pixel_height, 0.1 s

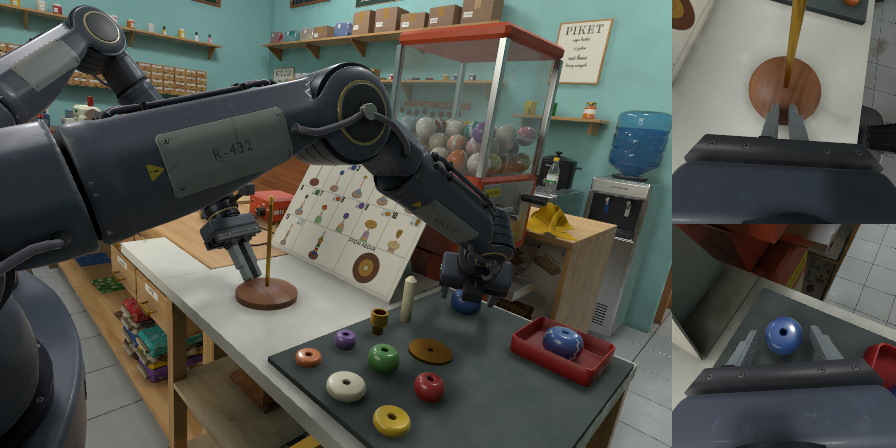R 279 311 723, 20 71 67, 96 0 -29, 74. L -142 321 771, 52 76 -39, -60 0 -80, 13. Base. Camera 355, 2 26 97, 100 -9 0

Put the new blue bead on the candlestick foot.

R465299032501500500496 L250276026500500501500 B500500500
